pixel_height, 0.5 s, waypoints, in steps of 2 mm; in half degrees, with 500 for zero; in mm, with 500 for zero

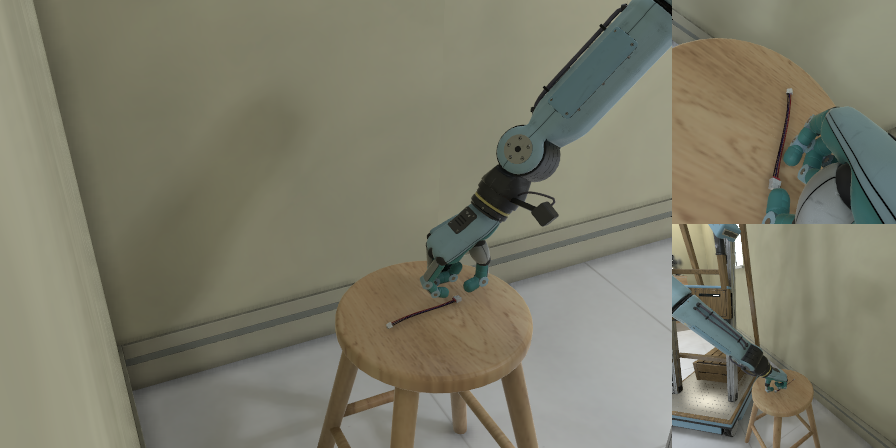R 151 693 943, 1 100 1, -96 1 -30, 13, tips 17 27 107, 17 67 108, 6 43 74, -10 40 66, -21 39 59. Camera 1154, -2 51 86, 100 4 0

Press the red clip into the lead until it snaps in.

R455291231499484501499t500501500i499499500m500500500r500500500l500500500
